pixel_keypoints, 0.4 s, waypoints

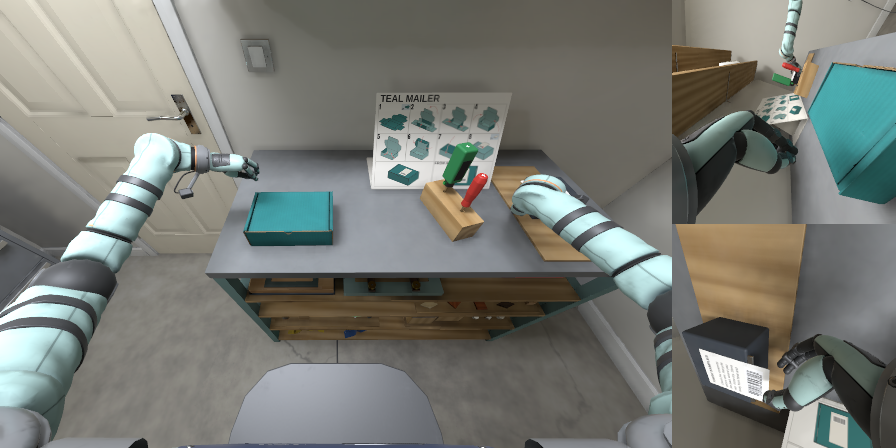R 567 -84 662, 64 -53 55, -6 68 73, 35, tips 12 15 104, 18 63 105, 4 63 106. L -228 -131 620, 32 19 93, -93 27 27, 0, tips 11 -36 104, 19 -42 105, 3 -42 105. Base. Head 0 46. Camera 547, 0 -63 -78

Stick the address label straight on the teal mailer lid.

R680487504696443499680468508t500500500i500500500m500500500 L383397499414430499420426499t499497500i500501500m500501500 B500500500 E504500
